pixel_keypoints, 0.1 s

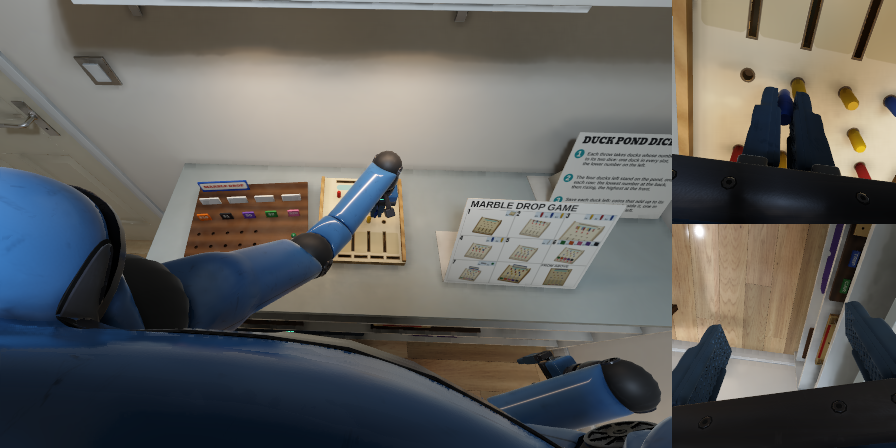R 479 376 647, 0 50 87, -31 -83 47, 94. L 132 -39 905, -1 50 86, -100 -3 1, 12. Base. Camera 876, 0 -50 -87

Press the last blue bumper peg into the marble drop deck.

R739736500 L554448512545481511551481511 B500500500
